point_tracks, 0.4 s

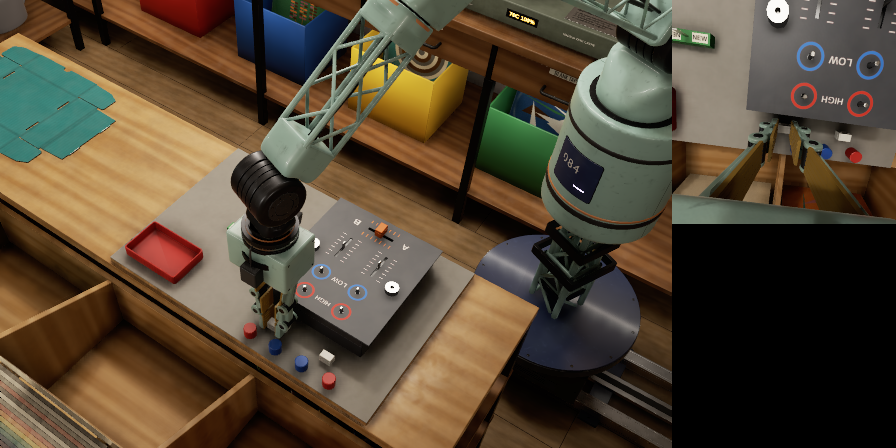R -111 172 1330, -4 66 75, 82 45 -35, 23. Base. Camera 1154, 4 -66 -75
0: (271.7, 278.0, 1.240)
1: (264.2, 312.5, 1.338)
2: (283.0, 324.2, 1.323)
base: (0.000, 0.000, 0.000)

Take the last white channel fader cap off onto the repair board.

0: (271.8, 278.1, 1.241)
1: (261.7, 310.9, 1.340)
2: (285.9, 326.0, 1.321)
